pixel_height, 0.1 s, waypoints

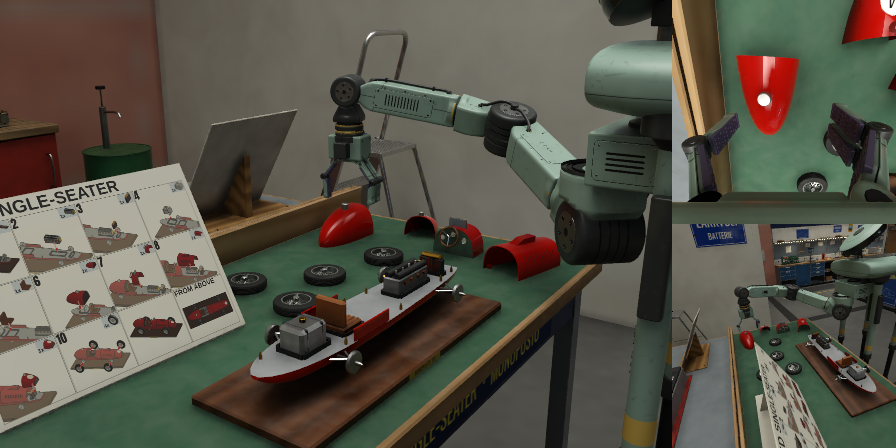R 27 407 1561, 0 100 0, 86 -1 -50, 108. Base. Camera 508, 0 29 96, 100 1 0

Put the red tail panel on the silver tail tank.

R351196097501510500500 B501500500
